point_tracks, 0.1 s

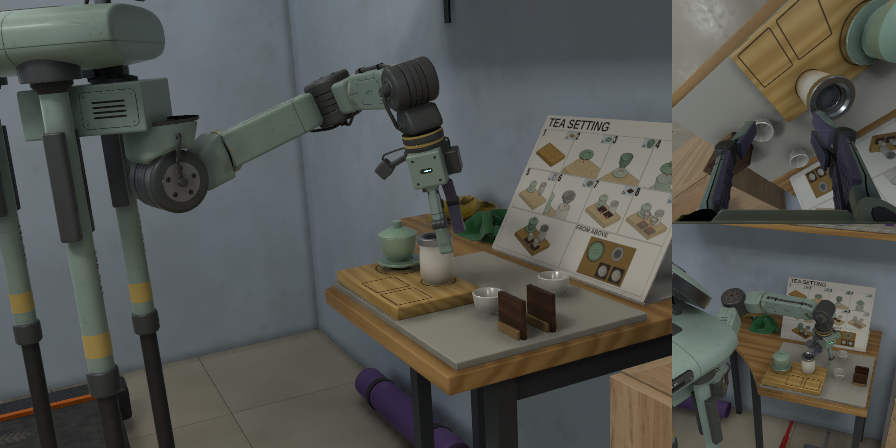R 177 16 1173, 27 92 30, 23 -36 90, 70. Base. Camera 426, -9 -97 -22
0: (428.8, 162.1, 1.138)
1: (443.7, 243.9, 1.133)
2: (449.1, 222.8, 1.214)
base: (0.000, 0.000, 0.000)

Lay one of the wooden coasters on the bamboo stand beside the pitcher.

0: (427.3, 168.4, 1.116)
1: (439.8, 251.8, 1.121)
2: (461.9, 224.5, 1.186)
